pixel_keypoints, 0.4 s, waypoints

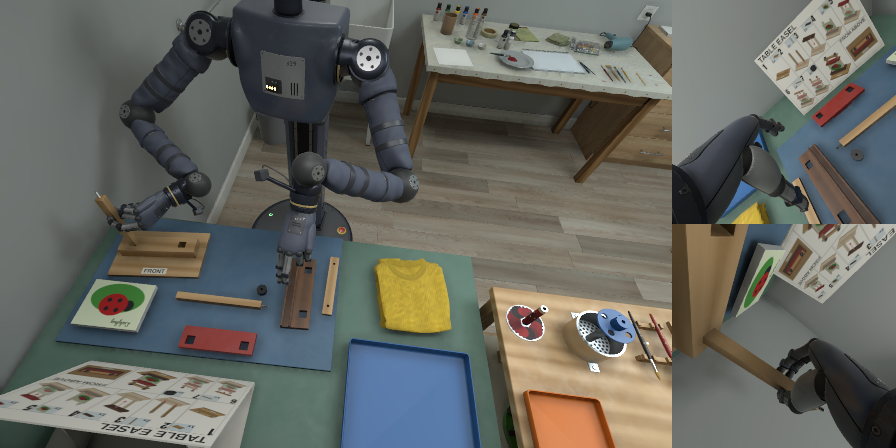R -588 -21 892, -100 -1 -3, 1 82 -58, 17, tips 6 32 124, 23 64 126, 4 63 125, -10 42 56, -22 42 51. L -106 81 785, -6 60 80, 22 -77 60, 96, tips 15 12 123, 23 -106 124, 6 -106 125, -10 -40 66, -21 -39 59. Base. Camera 922, 6 -60 -80

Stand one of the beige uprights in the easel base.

R331489502290475509283501496t504486500i500513500m500514500r500498502l500500502 L452505499t500500500i499500500m500500500r500500500l500500500
